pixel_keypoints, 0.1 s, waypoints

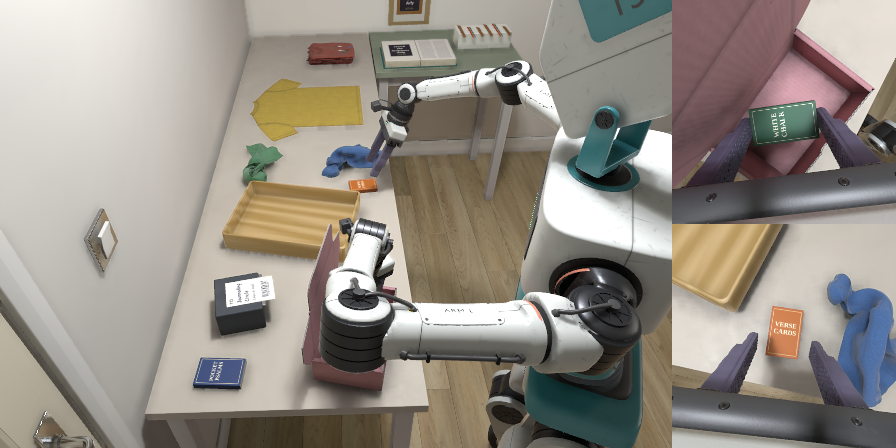R 114 -182 1564, -38 72 58, -11 -66 75, 69. L 39 184 1099, -8 62 78, 84 -38 38, 86. Base. Camera 988, -3 -75 -66

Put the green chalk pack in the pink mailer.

R552364499538424499533400499 L523584504535611502497641504 B500500500
